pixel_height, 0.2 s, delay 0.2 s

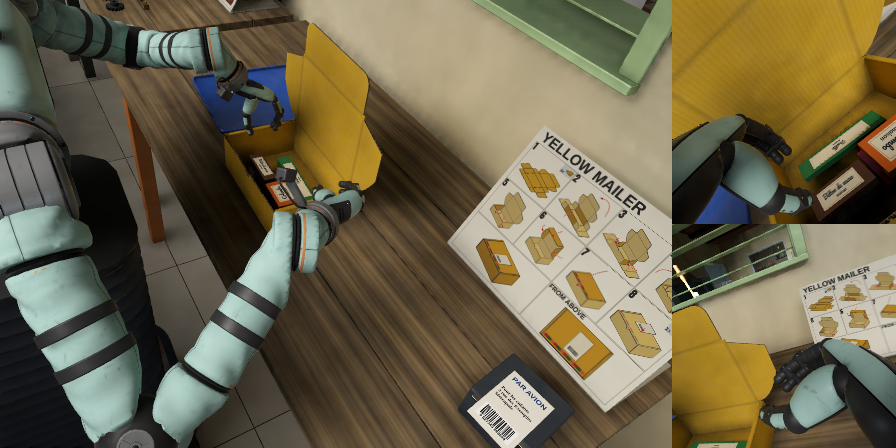R 59 553 635, -22 42 88, 97 0 24, 26, tips 13 20 104, 18 58 105, 4 59 105. L -78 643 912, 7 99 -9, -87 2 -49, 41, tips 12 -12 105, 17 -66 105, 3 -66 105. Base. Camera 776, 8 70 71, 99 -12 0

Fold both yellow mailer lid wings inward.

R330187223500500500499t500500500i501500500 L258105156472498480502t500501500i500499500m500499500 B500500500
